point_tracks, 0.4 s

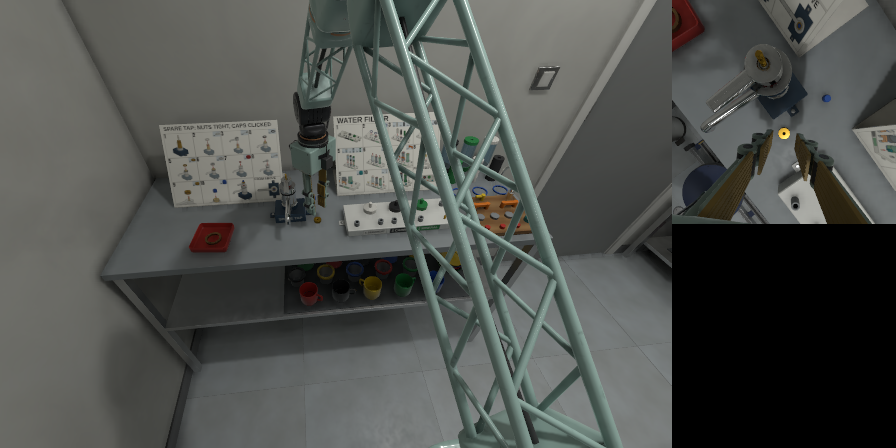R -67 -69 1021, 0 73 69, 61 -54 57, 44. Camera 737, 0 -72 -69
0: (314.1, 174.3, 0.938)
1: (309.6, 207.9, 1.002)
2: (321.6, 198.7, 1.039)

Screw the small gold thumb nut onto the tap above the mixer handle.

0: (314.5, 183.4, 0.961)
1: (310.1, 215.6, 1.026)
2: (321.8, 206.3, 1.063)
